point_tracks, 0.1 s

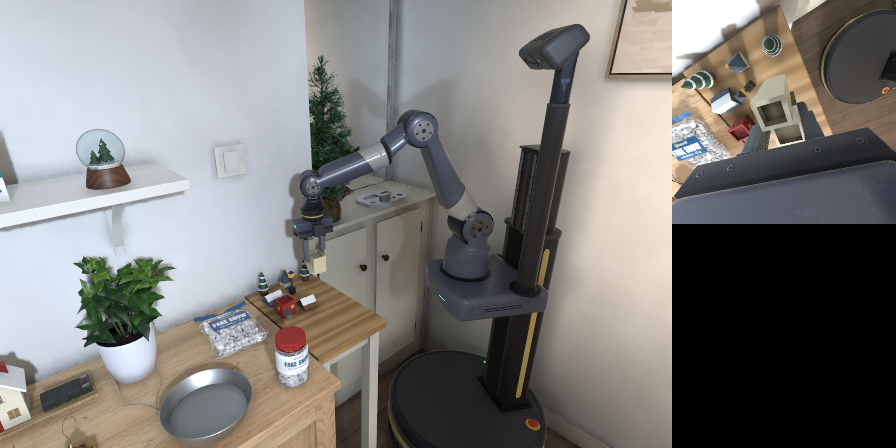R -66 95 1171, 2 93 37, 87 -19 45, 40. Base. Camera 648, -2 -93 -37
0: (311.6, 217.2, 1.127)
1: (304.2, 256.6, 1.157)
2: (321.9, 252.1, 1.184)
base: (0.000, 0.000, 0.000)

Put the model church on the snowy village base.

0: (312.1, 215.4, 1.128)
1: (310.6, 253.3, 1.167)
2: (316.7, 251.8, 1.176)
